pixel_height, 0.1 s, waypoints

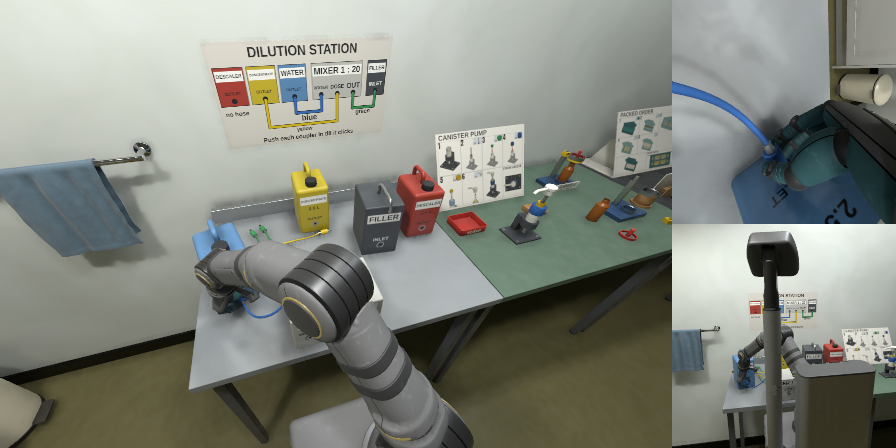R -256 610 401, 24 74 63, -70 58 -42, 12, tips 14 27 104, 20 51 105, 6 52 105. Base. Camera 658, 0 65 76, 100 0 0

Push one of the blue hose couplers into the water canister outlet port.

R238297048524501465488t497519493i499489496m499493497 B500499500
